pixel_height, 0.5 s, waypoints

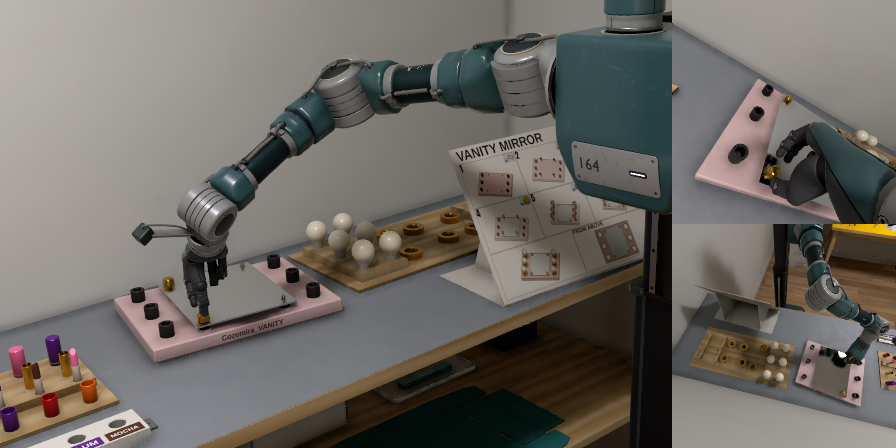R -274 604 1392, 0 100 0, -30 0 95, 28, tips 15 25 125, 24 68 125, 6 68 126, -10 40 66, -22 39 59. Base. Camera 677, -2 32 95, 100 7 0

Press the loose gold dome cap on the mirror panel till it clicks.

R200301075500500500489t500506500i500496501m500494500r500500500l500500500 B500500500
